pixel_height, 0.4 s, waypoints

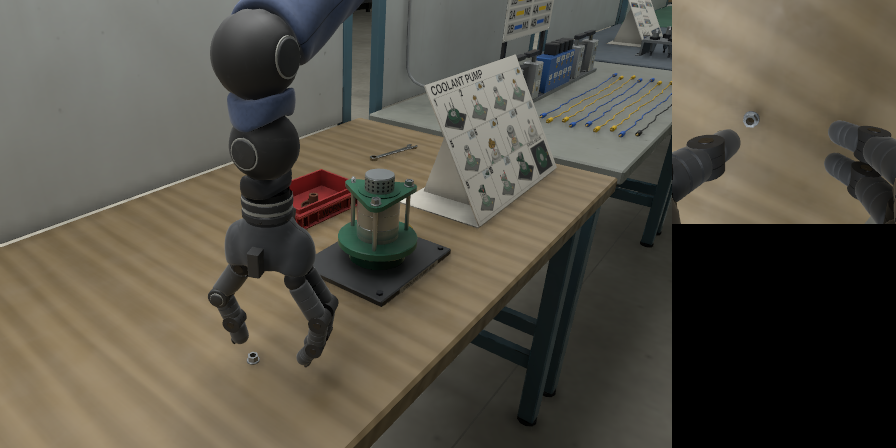R -81 464 577, -1 100 0, 96 1 -27, 74, tips 0 -49 177, 15 47 178, -15 47 178. Base. Camera 520, 0 46 89, 100 0 0

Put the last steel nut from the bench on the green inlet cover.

R251319065500500500501t500499500i500501500m500500500 B500500500
